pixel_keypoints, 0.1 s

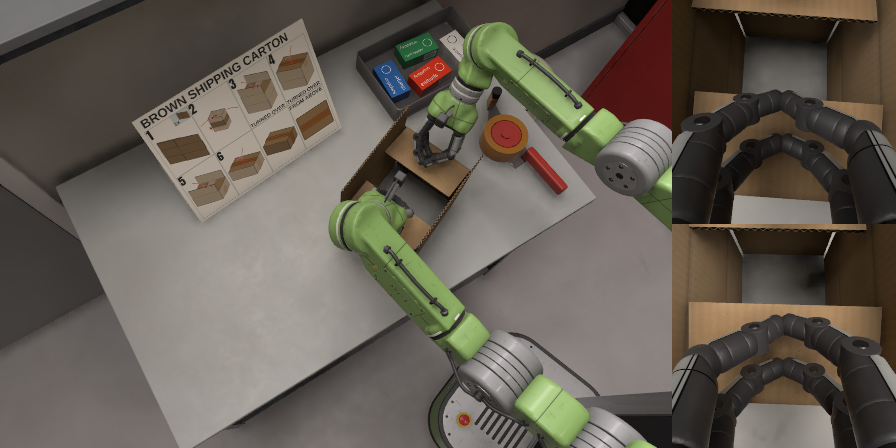R 190 -138 1123, -33 69 64, -82 -55 18, 0, tips 18 -5 146, 18 4 146, -18 4 145, -18 -6 145. L 111 -32 1086, 30 -15 94, 82 55 -17, 0, tips 18 3 145, 18 -7 146, -18 -6 145, -18 4 145. Base. Camera 2076, 2 -33 -94

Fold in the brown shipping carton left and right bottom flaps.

R615337508593410509584403509t500500499i500497498m500498499r500502499 L542487512558481511550473511t500498498i500507497m500505497r500495497 B500500500
